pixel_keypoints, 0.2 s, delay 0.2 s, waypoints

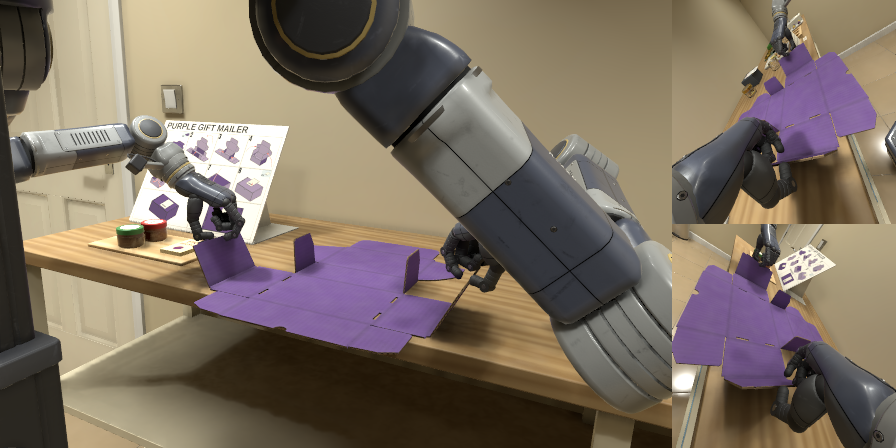R 195 91 764, -10 93 35, -53 -35 77, 7, tips 19 32 102, 18 65 107, 6 43 74, -10 40 66, -22 39 59. L -218 36 962, 13 97 21, -99 10 14, 7, tips 18 -32 102, 18 -65 108, 6 -43 74, -10 -40 66, -21 -39 60. Base. Camera 329, 2 -97 -23

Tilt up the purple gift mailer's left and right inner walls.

R643480500635600498620585502t502499504i500500500m500500500r499500500l500500500 L371436499375531500392528499t501500504i500500500m500499500r500501500l500500500 B500500500
